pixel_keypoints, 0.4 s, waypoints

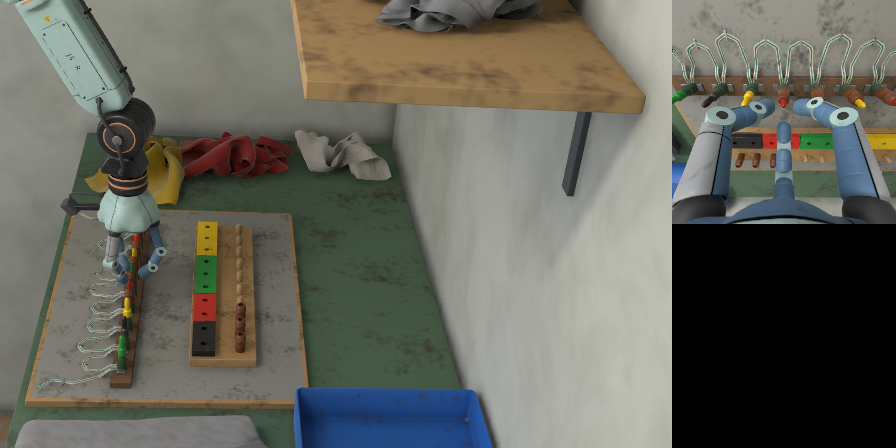R -330 74 1737, -7 87 50, 42 -43 80, 24, tips 0 -20 146, 17 10 146, -17 10 146. Base. Camera 1861, 8 -86 -50

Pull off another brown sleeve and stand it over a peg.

R292485505287589506301572503t500501500i500500500m500500500
